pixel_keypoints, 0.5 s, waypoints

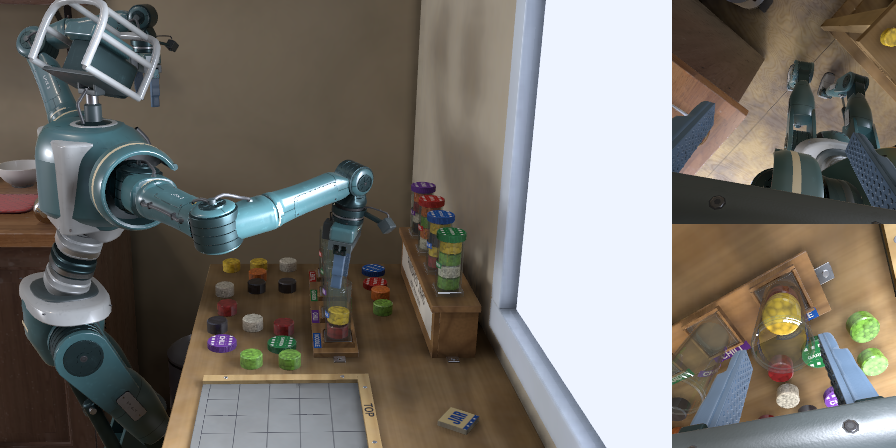R 8 105 1640, -13 93 34, -21 31 -93, 57. L -493 -327 2111, -2 95 31, 52 27 -81, 110. Base. Camera 761, 2 -95 -31

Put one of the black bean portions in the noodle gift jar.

R499467514496539513488559514
